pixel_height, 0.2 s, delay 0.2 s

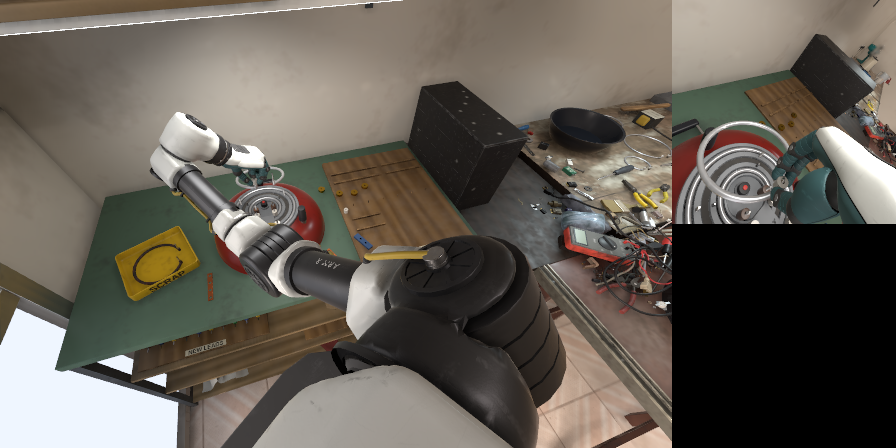R -222 508 561, -3 100 5, 79 -1 62, 5, tips 15 38 123, 23 58 125, 6 58 124, -10 43 56, -22 42 51. Base. Head -51 51. Camera 732, 0 78 63, 100 0 0

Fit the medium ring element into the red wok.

R252179224500500500495t501513495i498491496m500493497r500500500l501499501 B499517491
